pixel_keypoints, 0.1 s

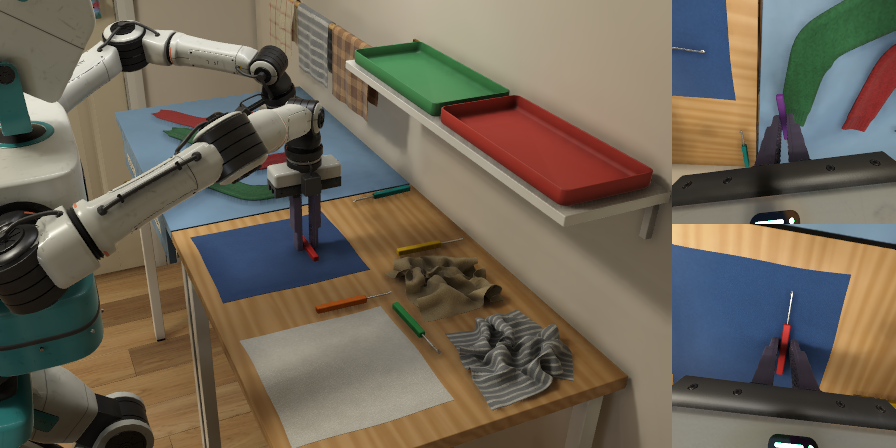R -58 34 1464, 0 86 51, 92 -20 34, 20. L -69 -120 1640, 24 73 64, -63 -38 67, 10. Base. Camera 1554, 0 -87 -50

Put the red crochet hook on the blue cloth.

R468441499 L452349500464414499471419501 B500500500
